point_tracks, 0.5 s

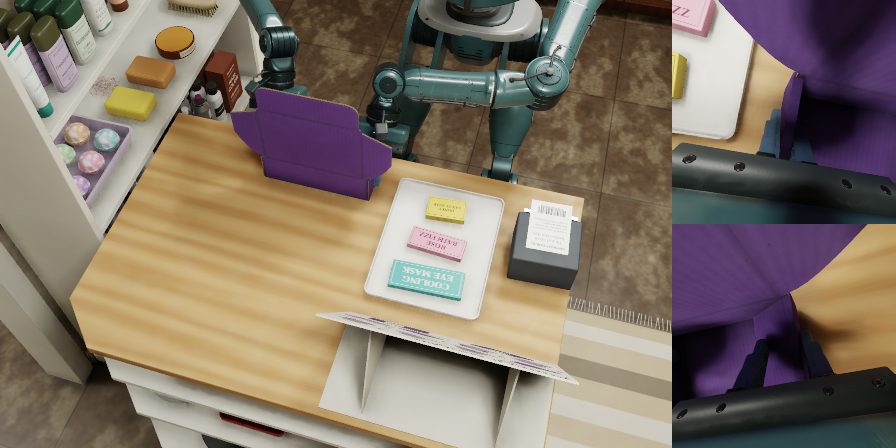R -121 -173 1563, -3 90 44, -95 -17 27, 40. L 76 -95 1539, -13 89 44, -94 -24 22, 9. Base. Camera 2051, -4 -58 -82
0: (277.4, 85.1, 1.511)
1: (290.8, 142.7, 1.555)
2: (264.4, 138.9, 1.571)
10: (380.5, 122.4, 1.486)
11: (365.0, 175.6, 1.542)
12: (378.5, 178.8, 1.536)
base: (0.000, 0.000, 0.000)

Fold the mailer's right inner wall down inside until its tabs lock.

0: (279.8, 97.2, 1.534)
1: (281.4, 153.3, 1.581)
2: (266.1, 149.5, 1.589)
10: (380.7, 123.0, 1.489)
11: (366.5, 176.6, 1.543)
12: (375.6, 178.9, 1.538)
